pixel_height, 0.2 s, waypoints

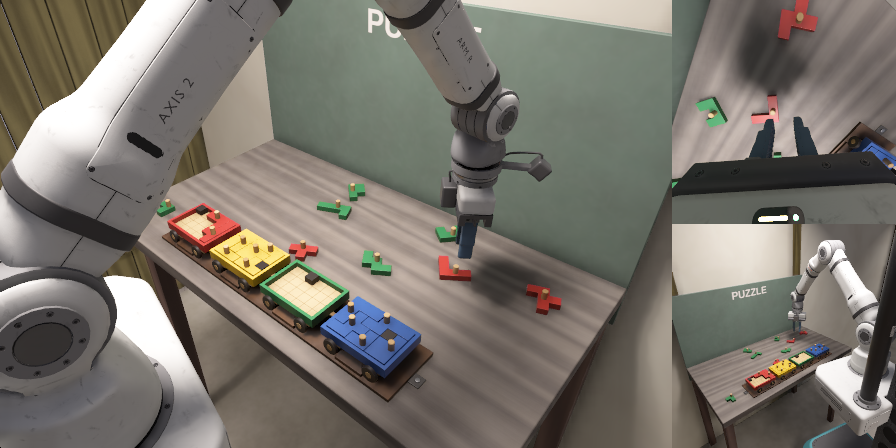R 186 501 633, -1 100 0, -10 0 -99, 25. Base. Camera 589, -2 58 81, 100 3 0

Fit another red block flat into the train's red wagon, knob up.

R509255081500517500500 B500500500
